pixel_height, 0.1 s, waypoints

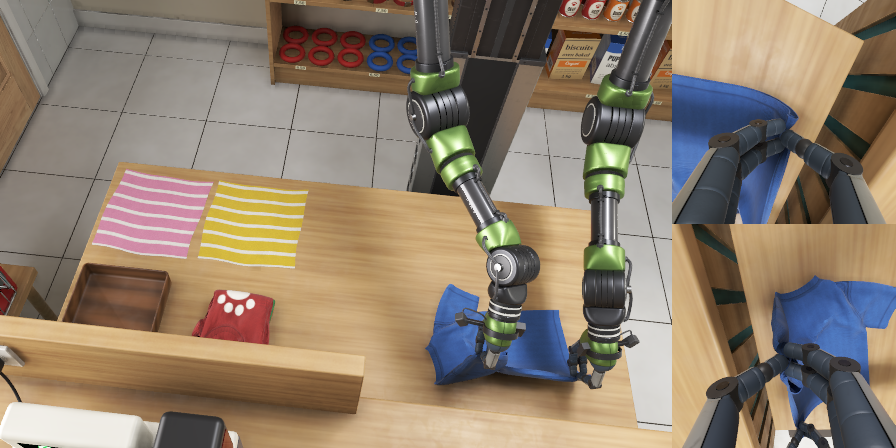R 350 1189 482, -1 100 -6, 14 7 99, 0, tips 0 -4 141, 12 8 145, -12 7 144. L 572 1256 467, 1 99 -10, 14 -10 -98, 0, tips 0 5 141, 12 -7 144, -12 -6 144. Base. Camera 1356, 3 83 56, 100 -4 0

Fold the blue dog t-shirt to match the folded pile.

R484353167500500500500t500511495i500488495m500490495 L579373100t500488494i500510495m500511495 B500500500
